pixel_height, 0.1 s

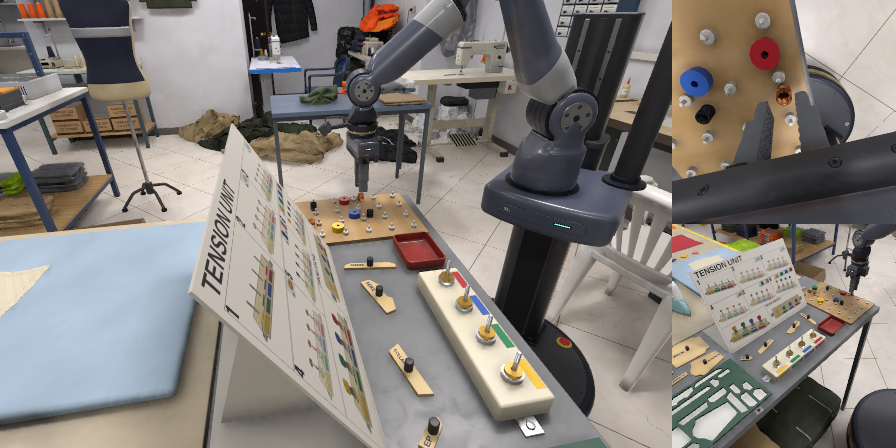R 55 366 827, 0 100 0, -22 0 98, 23. Base. Camera 419, -1 50 87, 100 2 0

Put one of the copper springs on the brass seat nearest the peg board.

R360184051 B500500500
